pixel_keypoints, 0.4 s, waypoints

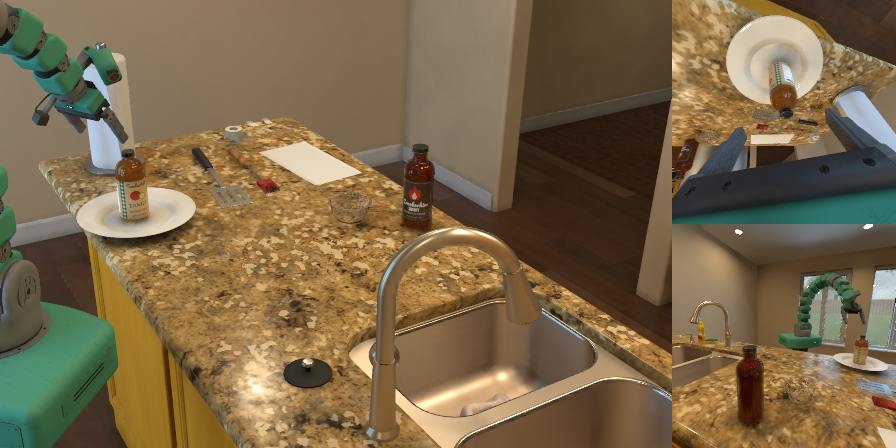R -502 -197 1848, 25 56 79, -87 -23 44, 110. Camera 883, 1 -90 -44

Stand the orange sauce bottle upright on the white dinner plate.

done
